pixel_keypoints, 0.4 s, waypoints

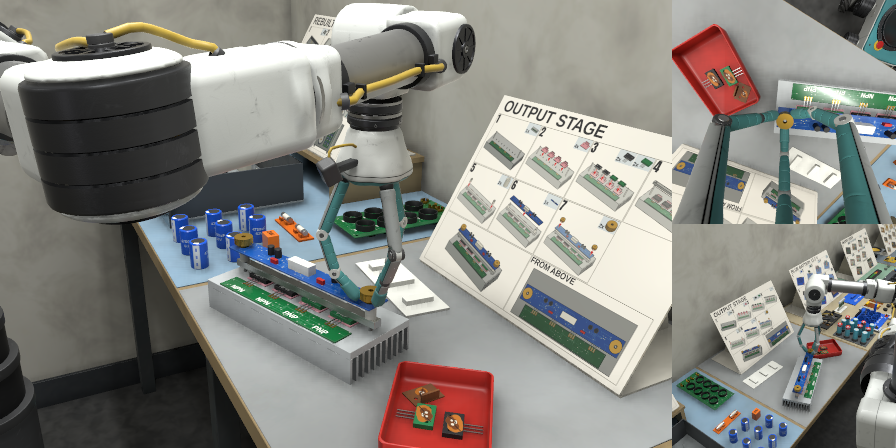R 43 81 802, 0 93 36, -38 -33 86, 21, tips 0 -15 199, 16 8 199, -14 9 199. Base. Camera 1246, 0 -93 -36

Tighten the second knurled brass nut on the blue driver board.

R536458500537606508532592493t501512496i478497493m516486493 B500500500
